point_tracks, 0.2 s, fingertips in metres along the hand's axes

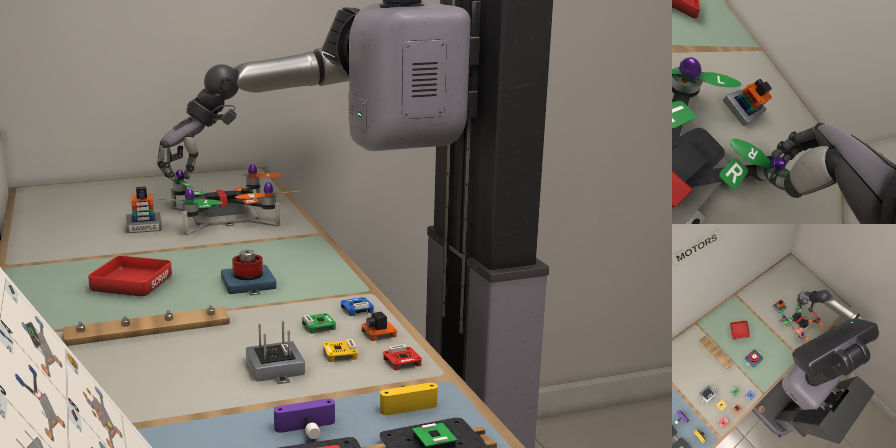R -310 -98 1768, 2 95 32, -96 11 -25, 11, tips 11 28 103, 20 51 105, 5 53 105, -9 34 51. Base. Camera 523, -1 -95 -31
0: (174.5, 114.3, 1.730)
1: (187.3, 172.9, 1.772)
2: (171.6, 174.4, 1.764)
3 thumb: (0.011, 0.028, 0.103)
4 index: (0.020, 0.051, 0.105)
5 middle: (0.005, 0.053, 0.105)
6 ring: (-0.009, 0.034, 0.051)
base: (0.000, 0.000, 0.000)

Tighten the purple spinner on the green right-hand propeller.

0: (174.9, 113.5, 1.730)
1: (183.4, 173.5, 1.764)
2: (174.4, 172.7, 1.771)
3 thumb: (0.014, 0.036, 0.102)
4 index: (0.019, 0.047, 0.104)
5 middle: (0.005, 0.045, 0.103)
6 ring: (-0.009, 0.035, 0.049)
